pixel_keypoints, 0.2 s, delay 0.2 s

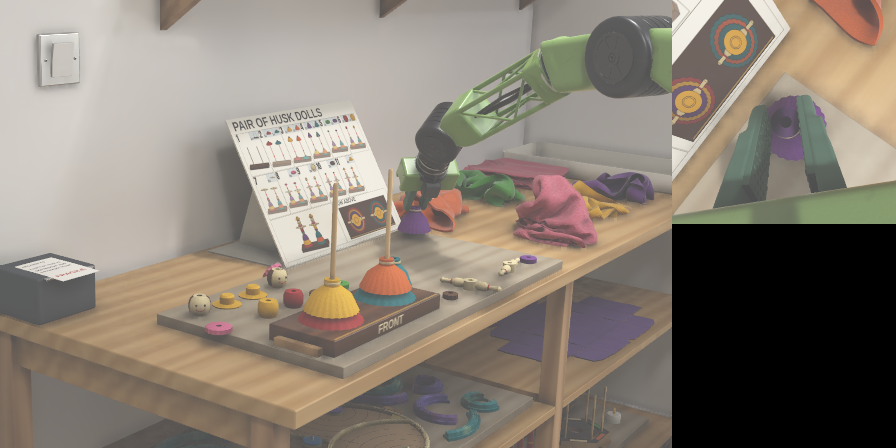R 159 -35 2285, -18 56 81, 97 -3 24, 23. Camera 1389, 3 -97 -24

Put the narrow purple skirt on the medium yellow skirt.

R579387468560446470578444468
